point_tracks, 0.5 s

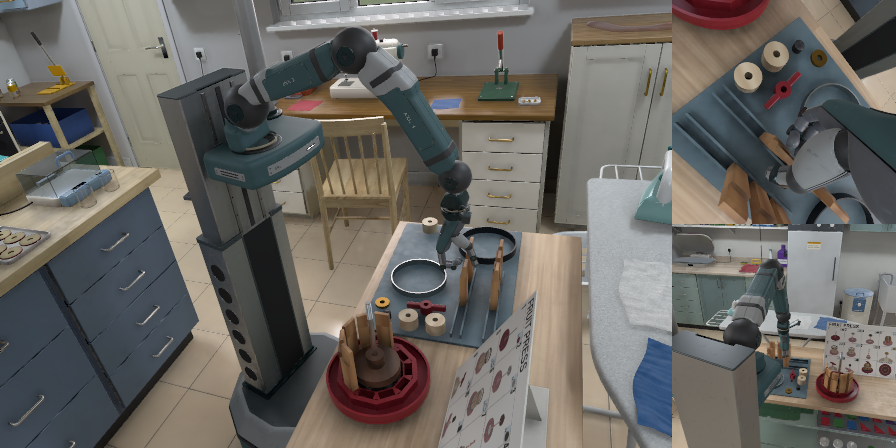R 330 99 1248, 69 69 24, -68 48 56, 13, tips 15 37 124, 22 64 94, 5 66 100. Base. Camera 1699, -14 -84 -53
0: (437.8, 229.6, 1.220)
1: (474.5, 260.1, 1.239)
2: (463.4, 266.0, 1.257)
3: (0.015, 0.037, 0.124)
4: (0.022, 0.064, 0.094)
5: (0.005, 0.066, 0.100)
base: (0.000, 0.000, 0.000)

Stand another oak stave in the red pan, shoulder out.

0: (439.2, 236.5, 1.230)
1: (475.6, 266.6, 1.249)
2: (464.6, 272.4, 1.267)
3: (0.015, 0.037, 0.125)
